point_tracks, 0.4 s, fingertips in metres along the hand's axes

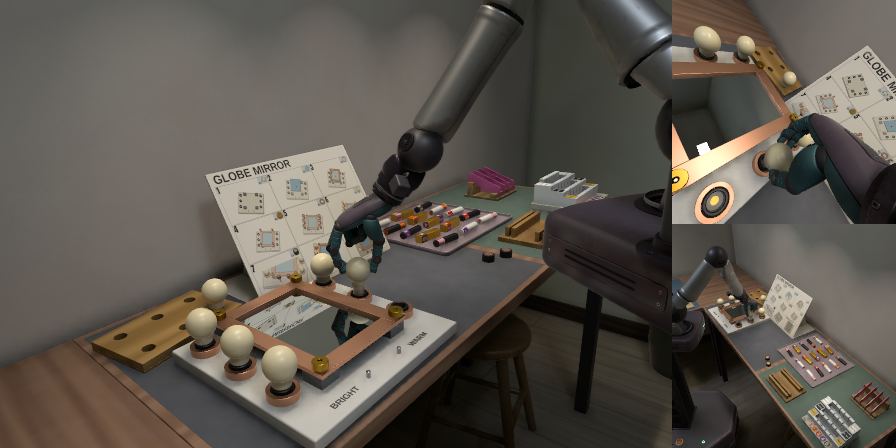R 40 75 876, 6 95 30, -98 0 20, 38, tips 16 19 124, 24 73 126, 6 73 125, -10 42 56, -22 42 51. Base. Camera 436, -6 -95 -31
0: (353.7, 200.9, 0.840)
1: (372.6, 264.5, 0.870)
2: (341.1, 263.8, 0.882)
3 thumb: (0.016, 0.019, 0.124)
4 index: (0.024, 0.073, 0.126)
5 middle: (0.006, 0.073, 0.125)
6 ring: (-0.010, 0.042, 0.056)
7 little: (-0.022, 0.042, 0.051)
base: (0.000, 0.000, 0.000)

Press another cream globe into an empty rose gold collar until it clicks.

0: (353.6, 210.0, 0.845)
1: (368.1, 272.8, 0.877)
2: (345.4, 272.2, 0.885)
3 thumb: (0.020, 0.063, 0.106)
4 index: (0.021, 0.048, 0.118)
5 middle: (0.006, 0.050, 0.116)
6 ring: (-0.010, 0.043, 0.056)
7 little: (-0.021, 0.041, 0.051)
